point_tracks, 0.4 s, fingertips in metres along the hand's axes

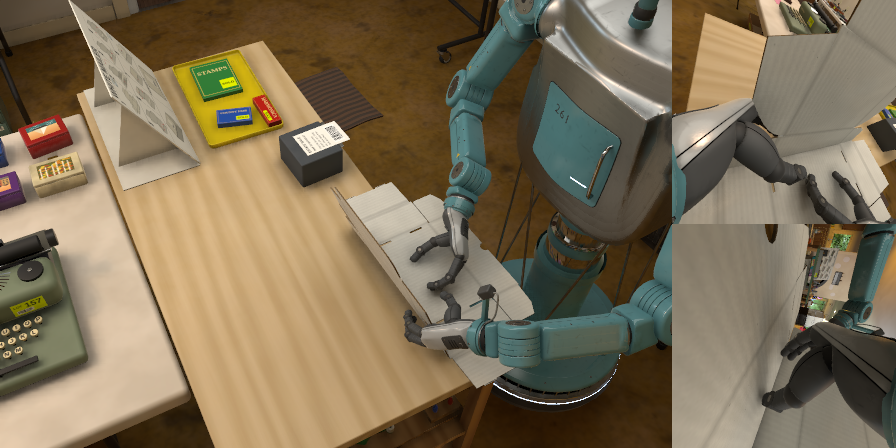R 188 99 1393, -74 64 21, 38 66 -65, 66, tips 13 7 124, 19 86 126, 4 89 125. L 175 159 1265, -15 -41 90, 84 -53 -11, 59, tips 15 -10 124, 21 -84 126, 4 -84 126. Base. Camera 1899, -1 -65 -76
0: (469.3, 234.1, 1.368)
1: (415.2, 256.0, 1.421)
2: (434.2, 284.8, 1.365)
3 thumb: (0.013, 0.007, 0.124)
4 index: (0.019, 0.086, 0.126)
5 middle: (0.004, 0.089, 0.125)
10: (445.5, 342.6, 1.157)
11: (444.7, 295.6, 1.260)
12: (409.1, 317.1, 1.269)
13 thumb: (0.015, -0.010, 0.124)
14 index: (0.021, -0.084, 0.126)
15 middle: (0.004, -0.084, 0.126)
base: (0.000, 0.000, 0.000)

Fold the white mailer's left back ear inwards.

0: (468.9, 235.6, 1.371)
1: (414.5, 256.7, 1.427)
2: (433.9, 286.6, 1.369)
3 thumb: (0.015, 0.005, 0.124)
4 index: (0.021, 0.088, 0.125)
10: (442.5, 384.0, 1.110)
11: (438.2, 334.6, 1.216)
12: (406.0, 354.3, 1.222)
13 thumb: (0.015, -0.014, 0.124)
14 index: (0.021, -0.080, 0.126)
15 middle: (0.004, -0.079, 0.126)
